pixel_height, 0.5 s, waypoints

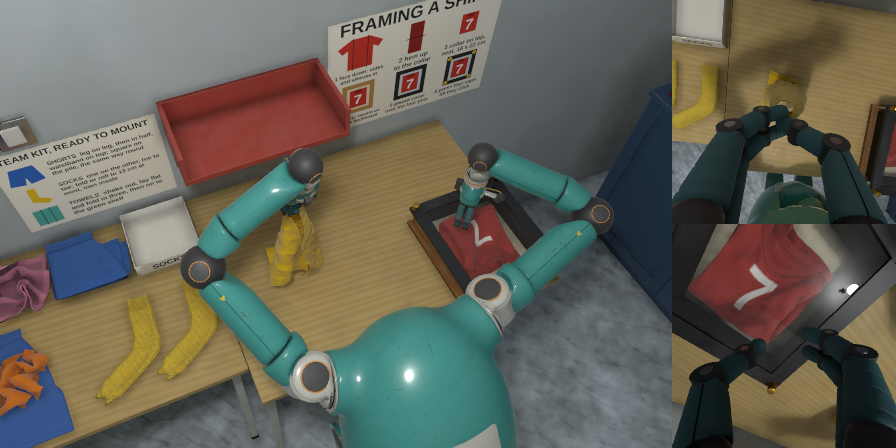R 366 1331 998, -1 100 -1, -38 -1 -93, 39, tips 0 -29 145, 12 27 146, -12 27 147. L -84 1151 889, -14 95 29, 88 -1 47, 0, tips 0 0 141, 12 -4 144, -12 -3 144. Base. Camera 1491, 1 81 59, 100 -1 0

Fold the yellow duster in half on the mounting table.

R463215161500500500501t500500500i500499500m500500500 L295197369501508504500t500485491i500513493m500514493 B500500500
